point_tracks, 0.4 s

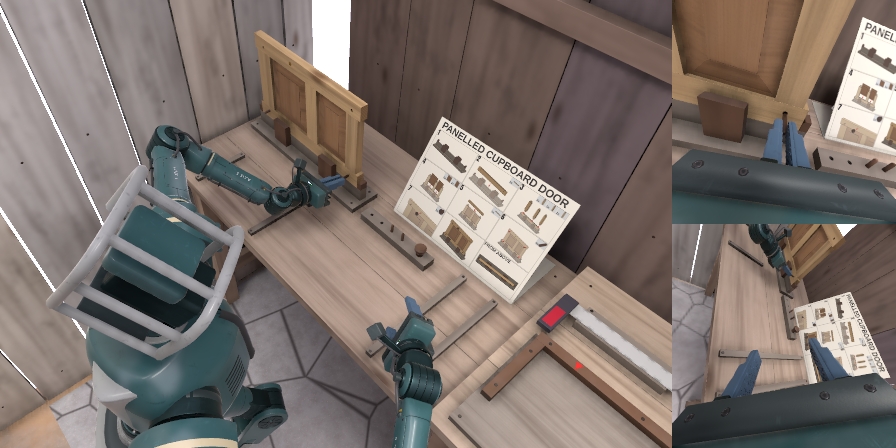R 130 187 1093, -3 -36 93, 46 -83 -31, 67. L 7 -122 1538, 75 -30 58, 64 53 -55, 7. Base. Camera 1170, 1 -66 -75
0: (409.3, 351.9, 0.981)
1: (389.4, 333.6, 1.106)
2: (410.9, 299.6, 1.079)
10: (303.8, 191.2, 1.468)
11: (340.5, 182.0, 1.531)
12: (334.4, 177.4, 1.546)
base: (0.000, 0.000, 0.000)

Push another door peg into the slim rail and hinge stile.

0: (409.3, 352.0, 0.981)
1: (389.4, 333.6, 1.106)
2: (410.9, 299.6, 1.079)
10: (306.9, 189.7, 1.472)
11: (342.6, 180.1, 1.536)
12: (338.0, 176.6, 1.548)
